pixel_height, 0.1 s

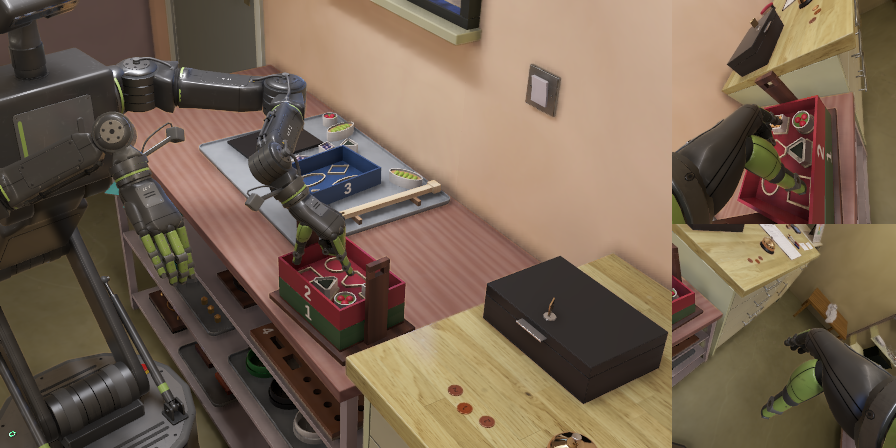R -276 834 1209, 0 100 0, 65 0 -76, 96, tips 15 -12 123, 21 106 124, 4 106 125, -13 107 122, -28 104 102. L -19 972 1388, 7 100 -3, -91 7 41, 69, tips 15 12 123, 16 -102 125, 6 -43 74, -10 -40 66, -22 -39 60. Base. Camera 1108, 0 54 84, 100 0 0

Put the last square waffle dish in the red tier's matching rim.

R167257274 L323258145501494500480t500484501i499512500m500500500r500500500l500500500 B500500500
